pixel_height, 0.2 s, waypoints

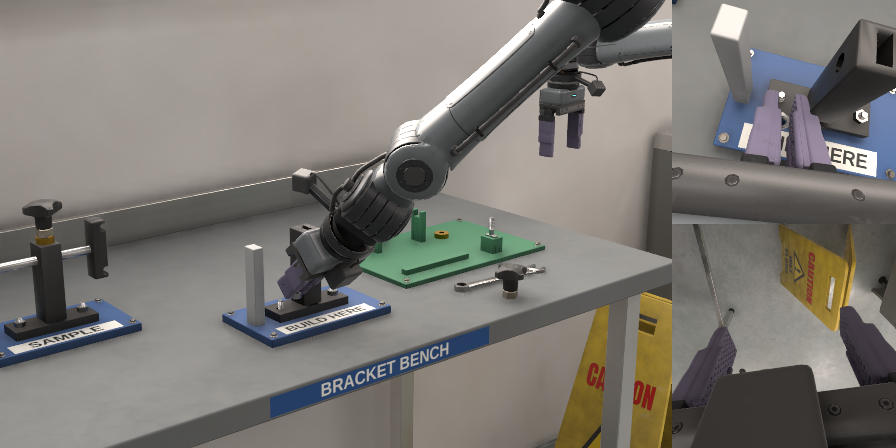R 455 500 2246, 0 100 0, 68 0 74, 94. L -59 492 1391, -50 66 56, 74 0 67, 12. Base. Camera 557, 0 28 96, 100 1 0

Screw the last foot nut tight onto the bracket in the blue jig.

R560145057 L287283063499500500488 B500500500
